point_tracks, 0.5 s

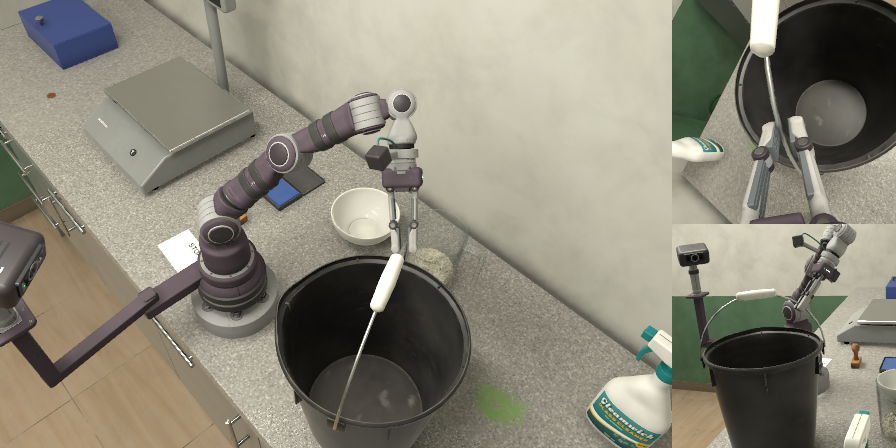R 97 24 810, 4 99 10, -98 2 22, 10. Camera 1891, 1 -66 -75
0: (400.9, 154.4, 0.799)
1: (414.0, 239.6, 0.807)
2: (392.8, 239.9, 0.814)

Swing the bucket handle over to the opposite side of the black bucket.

0: (381.5, 164.9, 0.749)
1: (412.8, 241.0, 0.796)
2: (391.8, 244.6, 0.804)
